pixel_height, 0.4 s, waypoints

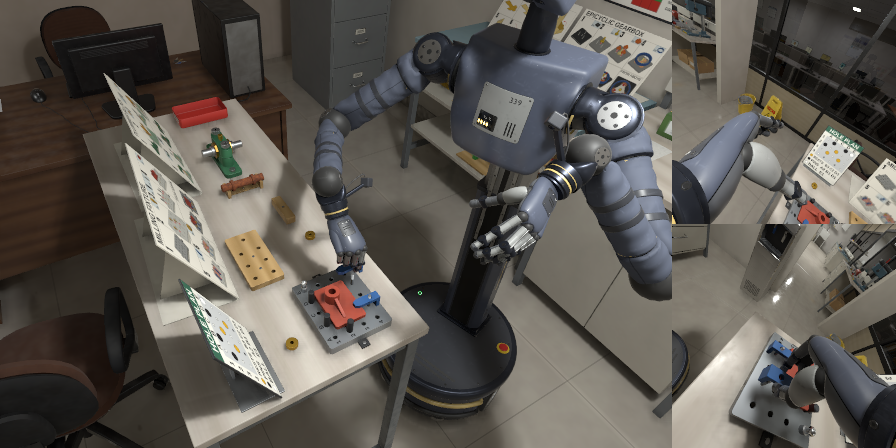R 68 893 820, 1 100 0, 50 -1 -87, 8, tips 16 31 124, 15 62 126, 7 45 63, -10 42 56, -22 42 51. L 261 558 611, -82 56 13, 16 1 99, 96, tips 15 12 123, 21 -106 124, 4 -106 125, -13 -107 122, -28 -104 102. Camera 995, 2 68 73, 100 -3 0

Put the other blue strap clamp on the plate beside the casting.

R352269083500501502492t502521493i504479492m500500500r501499500l501499500 L476223436500500500500
